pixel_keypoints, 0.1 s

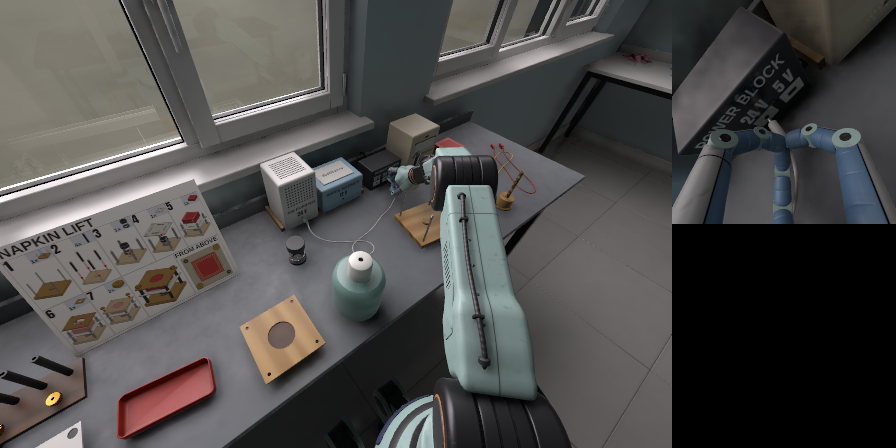R 224 -161 1073, -29 0 96, 61 77 18, 2, tips 0 -6 131, 9 4 133, -9 3 133. Base. Camera 720, 0 -68 -74

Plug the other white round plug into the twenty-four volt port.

R572429503555436504556438502t500502498i491496494m509497494 B500500500
